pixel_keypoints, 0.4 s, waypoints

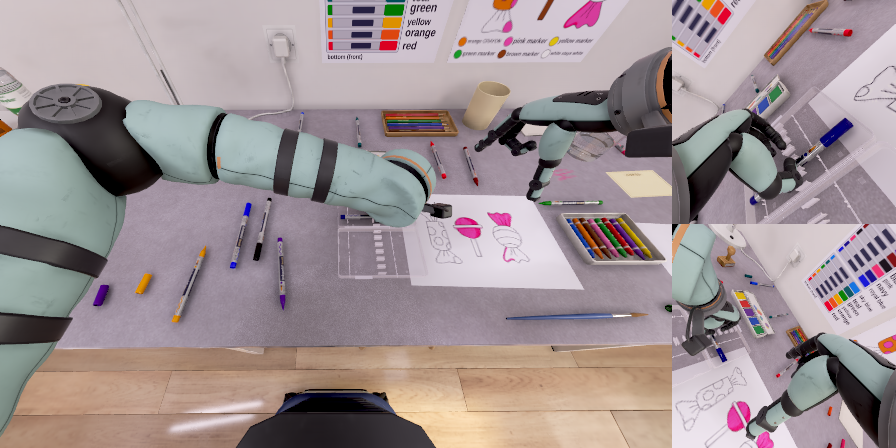R 230 -77 304, 0 55 83, -34 -78 52, 61, tips 13 -11 103, 13 89 104, 5 37 64. L 80 -27 467, 2 55 84, 7 83 -55, 7, tips 15 -25 90, 15 -53 91, 5 -37 62. Base. Head 0 33. Camera 386, 0 -55 -84

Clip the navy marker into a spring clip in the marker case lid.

R748265501686440512650391491t500511501i500489501m500499498 L547407480539485480536466488t500500500i499498502m500500499 B500500500
